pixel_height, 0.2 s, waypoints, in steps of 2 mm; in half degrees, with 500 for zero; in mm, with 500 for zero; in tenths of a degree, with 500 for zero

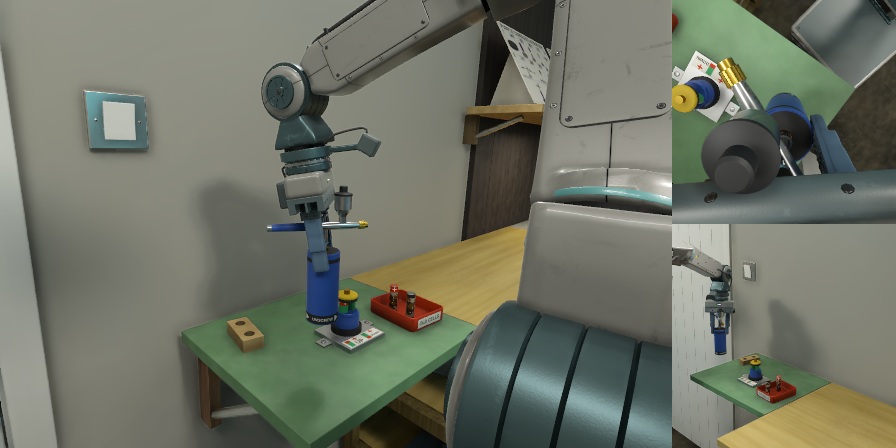R -13 161 522, 19 98 -2, -12 0 -99, 45. Base. Camera 1174, 1 21 98, 100 -3 0

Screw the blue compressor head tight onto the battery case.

R327248509500457500490
